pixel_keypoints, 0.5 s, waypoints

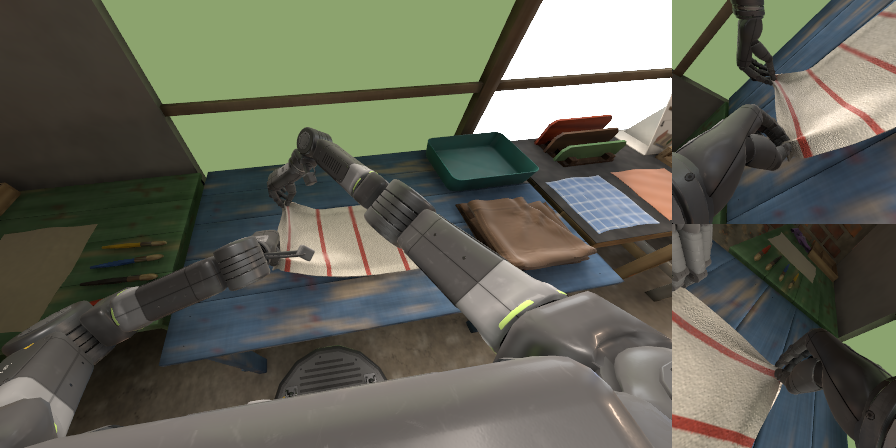R -160 -67 721, -2 60 80, -99 8 -8, 0, tips 17 42 123, 21 56 127, 3 55 126, -13 47 122, -28 49 109. L -152 94 591, -1 59 80, 14 80 -59, 0, tips 16 -46 121, 17 -61 125, 4 -55 124, -12 -53 122, -28 -55 109. Base. Head -8 52. Camera 1412, 0 -60 -80

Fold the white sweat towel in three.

R439403443450452451442452451t504535480i498473488m502487493r500501500l500501500 L424496425t505471482i503524490m501507497r500500500 B500500500 E499500
